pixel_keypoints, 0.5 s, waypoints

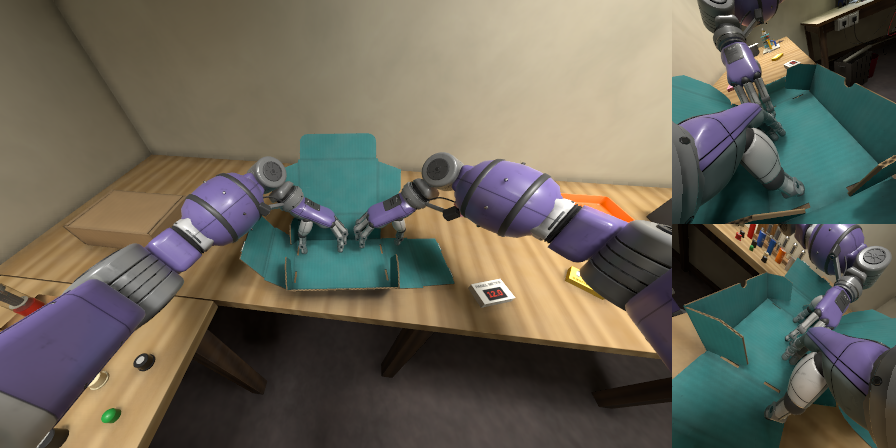R 112 45 576, 0 69 72, -100 2 -2, 76, tips 15 2 124, 22 92 126, 4 92 125, -12 92 122. L -35 62 575, 5 84 54, -100 7 -1, 76, tips 16 -1 124, 21 -92 125, 4 -92 125, -12 -93 122. Base. Head 0 46. Camera 475, 0 -69 -72

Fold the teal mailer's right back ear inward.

R570474475576527483536526472t500500500i500499500m500500500r500501500 L481479517470540514501537514t493494500i500501500m499498500r500500500 B500500500 E500500
